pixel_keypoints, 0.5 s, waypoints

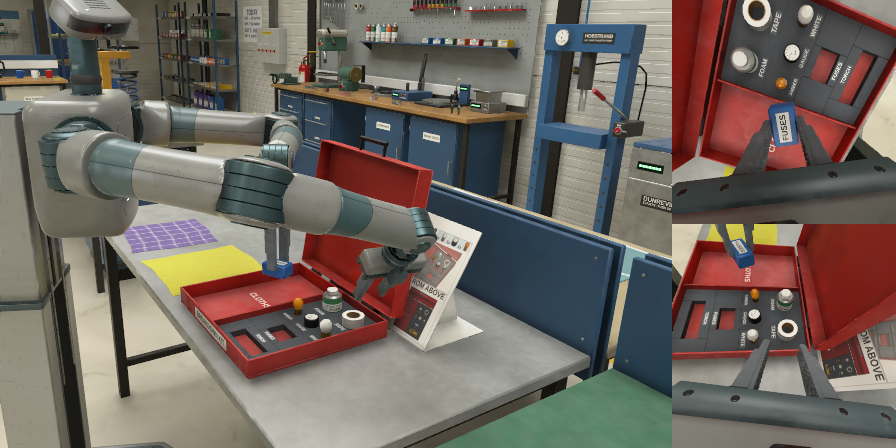R 75 148 1300, -27 53 81, 92 -10 37, 47. L -144 94 1468, -2 95 32, -49 27 -83, 41. Base. Camera 1513, 2 -95 -31

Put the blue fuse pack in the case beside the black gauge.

R551561500 L446537421436614430456606416 B500500500
